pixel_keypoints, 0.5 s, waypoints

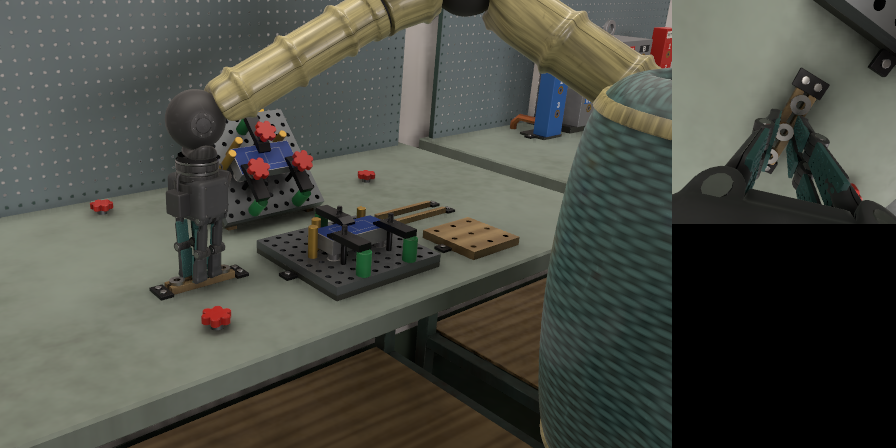R -212 65 1088, -4 94 34, 78 25 -58, 20. Base. Camera 489, 3 -93 -36

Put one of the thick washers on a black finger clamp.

R361441495360549491368553501 B500500500
